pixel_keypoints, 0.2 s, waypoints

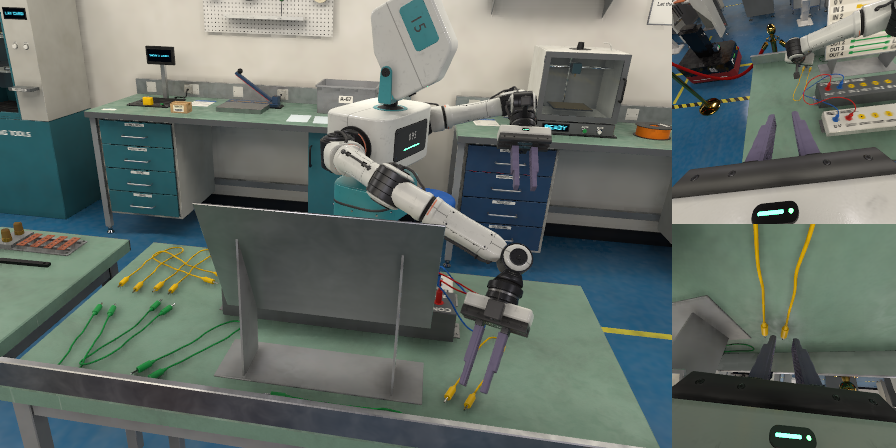R 267 306 1044, -37 90 -24, 85 23 -48, 30. L 474 -99 1363, -13 89 -44, -99 -9 12, 30. Base. Camera 725, 3 -92 -39

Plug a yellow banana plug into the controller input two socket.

R654658506623738506648752506
